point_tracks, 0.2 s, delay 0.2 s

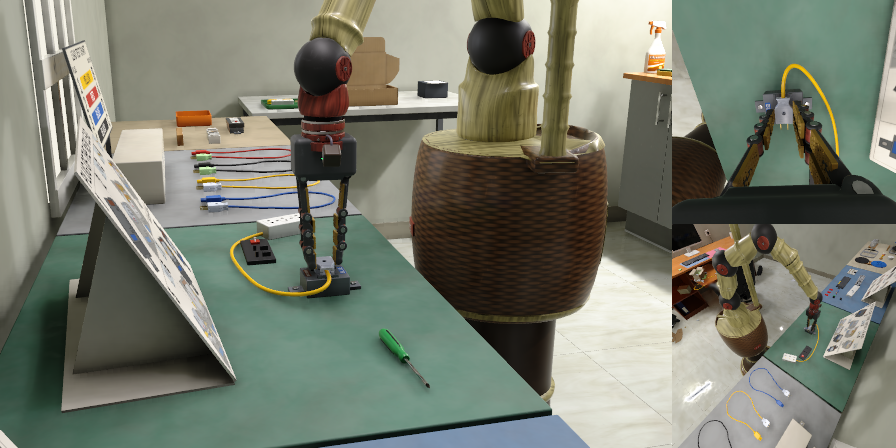R -19 42 1110, 0 96 29, -98 6 -19, 29. Base. Camera 419, -1 -96 -29
0: (322.4, 174.0, 1.076)
1: (338.4, 249.3, 1.115)
2: (307.1, 251.4, 1.105)
base: (0.000, 0.000, 0.000)

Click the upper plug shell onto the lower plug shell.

0: (322.4, 174.0, 1.076)
1: (343.1, 249.0, 1.117)
2: (302.2, 251.7, 1.104)
